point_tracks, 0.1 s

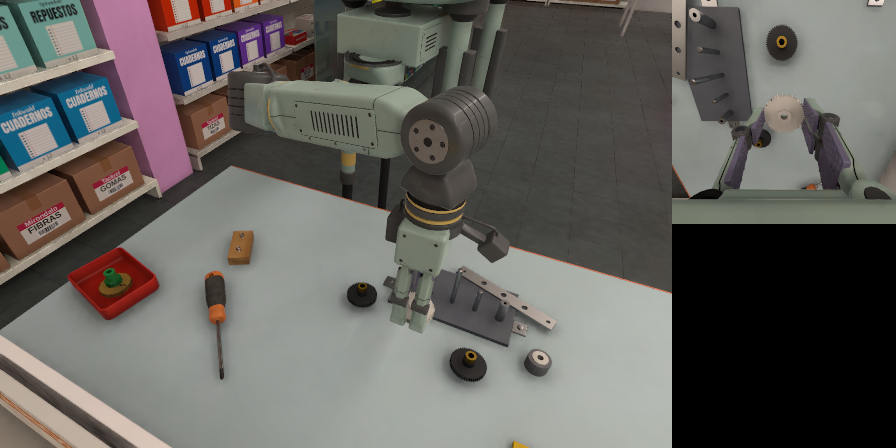R 107 102 527, 0 78 62, -45 56 -70, 48. Base. Camera 520, 0 -78 -63
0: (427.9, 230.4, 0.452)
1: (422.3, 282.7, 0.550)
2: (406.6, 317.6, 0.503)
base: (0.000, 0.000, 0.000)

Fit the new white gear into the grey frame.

0: (444.7, 211.3, 0.461)
1: (435.8, 266.7, 0.558)
2: (422.7, 297.4, 0.514)
